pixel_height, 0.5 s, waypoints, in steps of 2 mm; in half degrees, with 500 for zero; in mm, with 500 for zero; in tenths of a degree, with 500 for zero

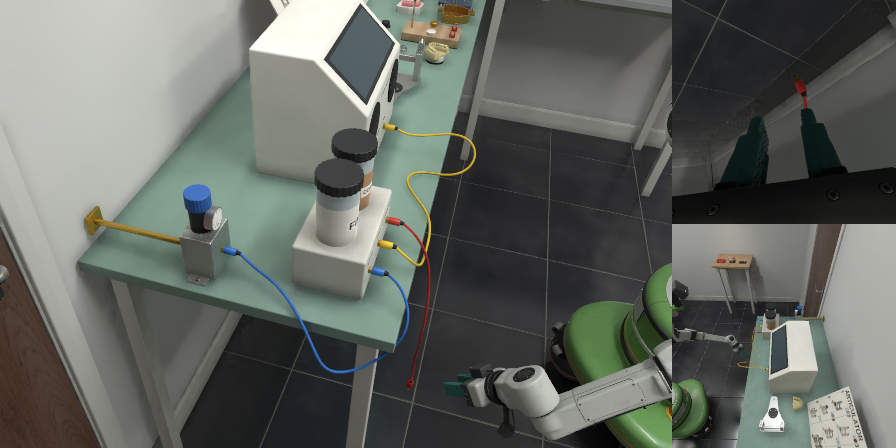R 322 1138 740, -45 74 51, -82 -12 -56, 34. Base. Camera 1644, 3 67 74, 100 -4 0

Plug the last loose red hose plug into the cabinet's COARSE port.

R430397221519501486500
